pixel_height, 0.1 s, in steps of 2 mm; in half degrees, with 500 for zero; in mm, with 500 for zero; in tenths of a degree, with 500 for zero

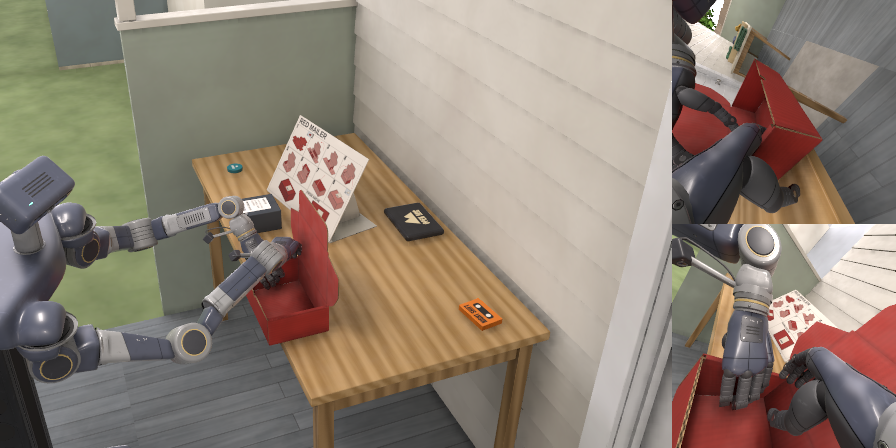R -147 1198 1725, 13 92 37, 12 -38 92, 45, tips 15 17 125, 21 77 125, 4 77 125, -12 77 122, -28 79 109. L -207 1281 1766, 31 94 13, -40 0 92, 45, tips 15 -17 124, 21 -77 126, 3 -78 126, -12 -77 121, -28 -79 109. Base. Camera 2085, 0 52 85, 100 0 0

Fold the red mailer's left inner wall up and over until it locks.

R283266445500500500500t501501499i500499500m500500500r500500500l500500500 L265278404502499500501t500500500i500500500m500500500r500500500l500500500 B500500500
